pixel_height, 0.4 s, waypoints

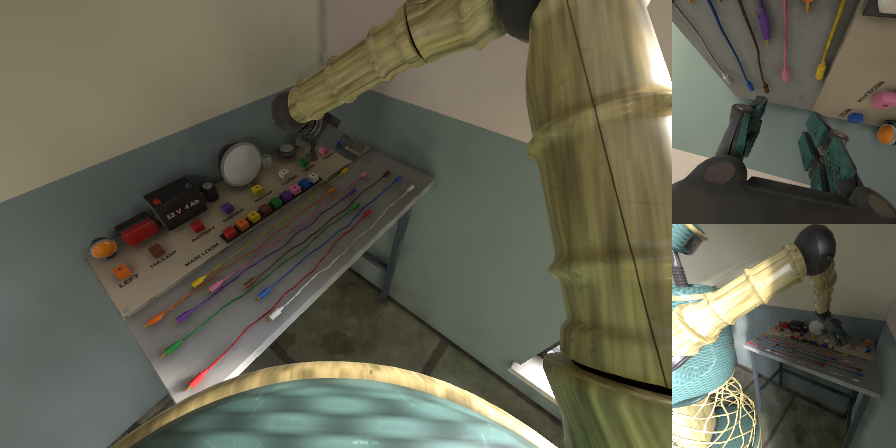R 38 445 712, 62 66 42, -57 1 82, 54. Base. Camera 567, 0 74 68, 100 0 0

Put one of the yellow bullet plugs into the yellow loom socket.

R342156067511466492499
